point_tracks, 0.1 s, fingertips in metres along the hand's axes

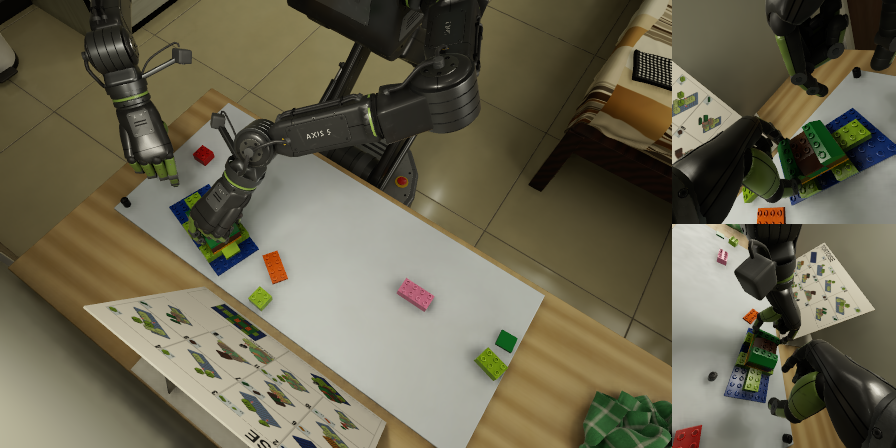R -308 -103 876, -4 47 88, 38 83 -42, 27, tips 15 18 124, 15 76 125, 6 43 74, -10 40 66, -21 39 60. L -220 10 889, -4 47 88, 77 -54 33, 38, tips 15 -12 124, 17 -83 125, 6 -45 63, -10 -43 56, -22 -42 51. Base. Camera 877, 3 -46 -89
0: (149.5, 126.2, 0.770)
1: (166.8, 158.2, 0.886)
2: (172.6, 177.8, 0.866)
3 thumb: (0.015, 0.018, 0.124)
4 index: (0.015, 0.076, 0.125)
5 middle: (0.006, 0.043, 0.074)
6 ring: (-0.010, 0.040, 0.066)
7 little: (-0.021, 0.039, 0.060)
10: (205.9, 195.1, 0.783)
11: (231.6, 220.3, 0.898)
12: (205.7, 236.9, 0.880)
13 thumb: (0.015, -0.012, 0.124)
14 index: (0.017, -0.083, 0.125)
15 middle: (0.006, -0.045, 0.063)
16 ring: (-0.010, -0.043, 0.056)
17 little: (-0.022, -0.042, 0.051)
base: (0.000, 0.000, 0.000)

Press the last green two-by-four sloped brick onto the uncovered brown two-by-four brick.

0: (149.1, 126.8, 0.770)
1: (166.5, 158.7, 0.886)
2: (172.3, 178.4, 0.866)
3 thumb: (0.015, 0.018, 0.125)
5 middle: (0.006, 0.044, 0.074)
10: (207.7, 198.4, 0.794)
11: (230.5, 224.4, 0.907)
12: (211.6, 236.6, 0.894)
13 thumb: (0.018, -0.041, 0.118)
14 index: (0.019, -0.055, 0.119)
16 ring: (-0.011, -0.042, 0.056)
17 little: (-0.021, -0.041, 0.052)
base: (0.000, 0.000, -0.001)
